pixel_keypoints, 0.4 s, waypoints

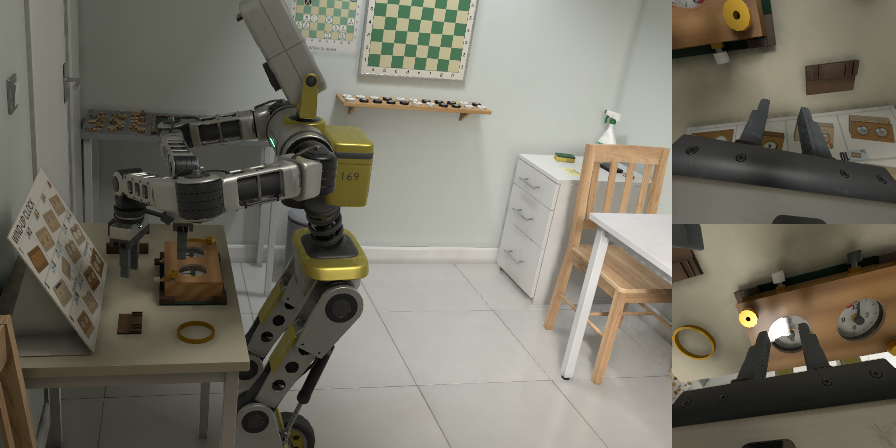R -375 64 1746, -11 93 36, -21 -38 90, 36. L -475 101 1653, -11 93 36, -13 35 -93, 36. Base. Camera 854, 11 -92 -37

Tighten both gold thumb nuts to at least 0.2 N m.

R363455550362527550362514549 L333486528328564528336549527 B500500500
